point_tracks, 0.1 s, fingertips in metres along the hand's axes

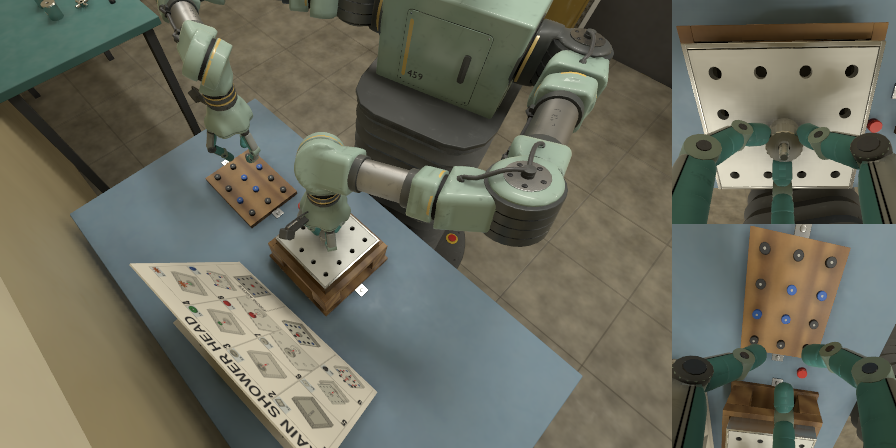R -212 -161 827, 1 48 88, 91 -36 18, 35, tips 0 -26 147, 22 13 147, -22 12 147. L -19 19 777, 1 48 88, -95 -26 16, 25, tips 0 21 146, 18 -11 146, -16 -11 146. Base. Camera 818, -1 -48 -88
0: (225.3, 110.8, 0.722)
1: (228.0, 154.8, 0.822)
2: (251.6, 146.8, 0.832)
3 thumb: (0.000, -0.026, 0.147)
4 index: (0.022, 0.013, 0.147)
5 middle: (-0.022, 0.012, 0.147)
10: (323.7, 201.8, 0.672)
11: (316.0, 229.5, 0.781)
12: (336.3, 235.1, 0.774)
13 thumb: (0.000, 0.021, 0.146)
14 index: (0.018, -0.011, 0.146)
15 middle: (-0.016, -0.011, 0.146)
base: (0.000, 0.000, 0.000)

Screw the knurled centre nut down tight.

0: (225.1, 110.8, 0.722)
1: (227.8, 154.9, 0.822)
2: (251.6, 146.8, 0.832)
3 thumb: (0.000, -0.025, 0.147)
4 index: (0.022, 0.013, 0.146)
10: (323.0, 201.6, 0.672)
11: (320.7, 226.9, 0.784)
12: (329.4, 236.9, 0.772)
13 thumb: (0.000, 0.000, 0.135)
14 index: (-0.006, 0.007, 0.130)
15 middle: (0.006, 0.004, 0.131)
